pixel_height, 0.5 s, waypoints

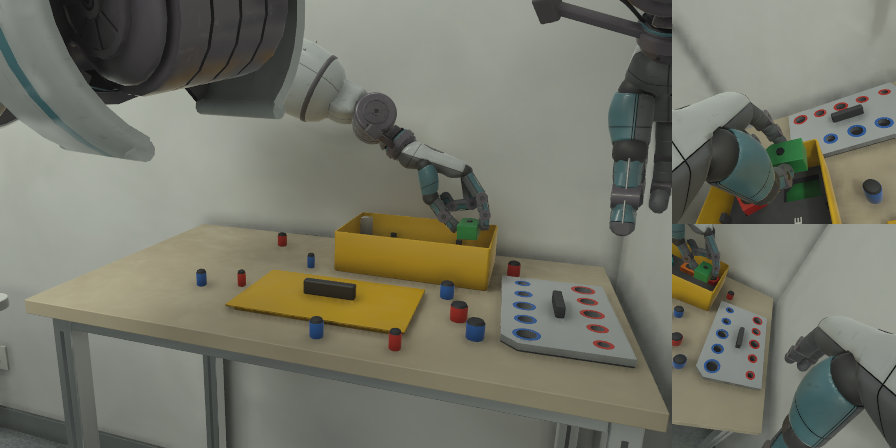R 309 114 544, 0 100 0, 58 0 81, 119, tips 21 -14 152, 30 130 154, 6 130 155. L 220 247 973, 17 96 -23, -97 20 12, 2, tips 25 -62 148, 30 -113 155, 9 -55 92. Base. Camera 351, 0 25 97, 100 -2 0

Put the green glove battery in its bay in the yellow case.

L451250055498495500498t501493497i500507500m500500500
